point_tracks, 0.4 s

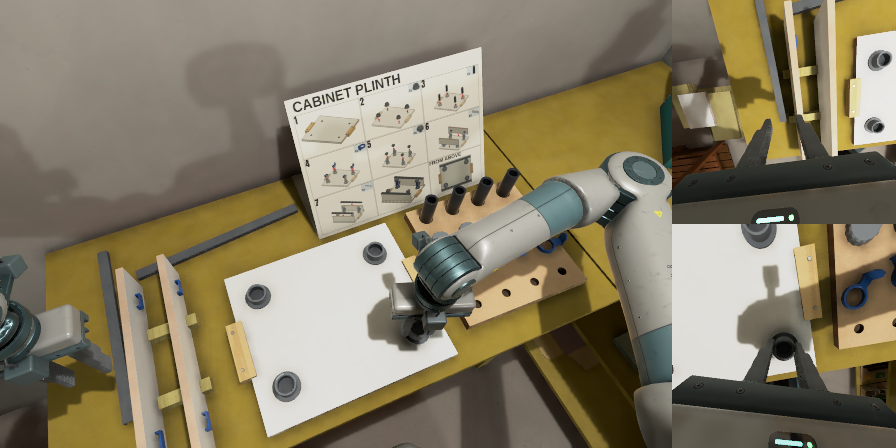R 157 200 787, 1 54 84, 100 -4 1, 37. L -386 226 630, 1 54 84, 93 -32 19, 44. Base. Camera 817, -1 -54 -84
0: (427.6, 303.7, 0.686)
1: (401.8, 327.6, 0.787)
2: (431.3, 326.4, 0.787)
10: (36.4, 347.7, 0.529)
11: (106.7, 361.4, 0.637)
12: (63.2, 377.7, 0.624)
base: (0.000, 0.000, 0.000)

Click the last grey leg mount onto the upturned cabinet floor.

0: (424.8, 309.8, 0.710)
1: (402.6, 332.1, 0.810)
2: (426.2, 331.2, 0.811)
10: (36.2, 348.0, 0.529)
11: (106.6, 361.7, 0.636)
12: (63.0, 378.0, 0.624)
